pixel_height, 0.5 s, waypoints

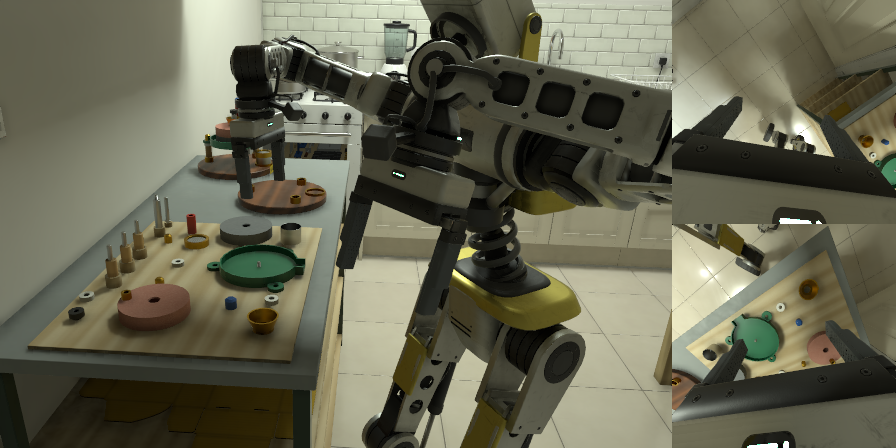R -126 312 985, 7 100 -4, -38 -1 -92, 110. L 55 264 517, -25 95 -19, -62 -1 78, 110. Base. Camera 575, 1 37 93, 100 -2 0

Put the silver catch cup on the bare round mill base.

R269192209496573495460 L384277311500500500500 B500500500
